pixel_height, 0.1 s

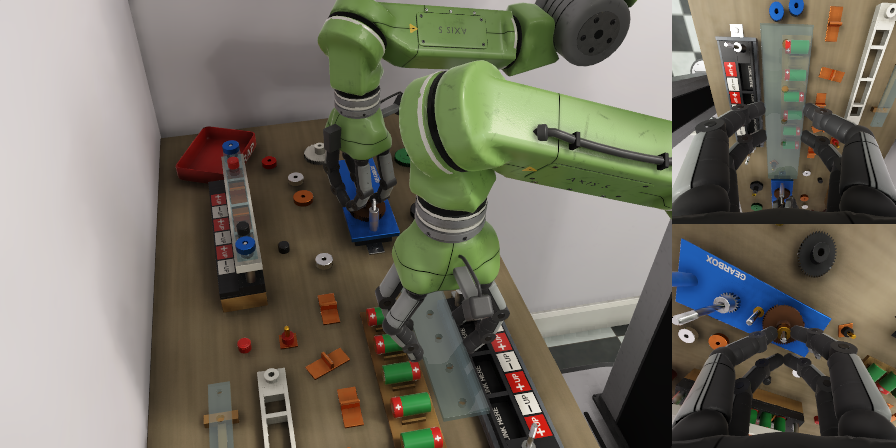R 14 614 763, 0 100 0, 62 0 -79, 12, tips 18 -14 147, 18 15 147, -18 6 147, -18 -8 147. L 87 533 440, 0 100 1, -99 1 -17, 38, tips 18 27 146, 18 -27 146, -18 -27 146, -18 27 146. Base. Camera 683, -2 66 75, 100 3 0

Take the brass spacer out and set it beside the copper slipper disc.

R357195069500500500488t500510496i500485494m500487494r500512494 L437331150500500500486t500485496i500520494m500520494r500479494 B500500500
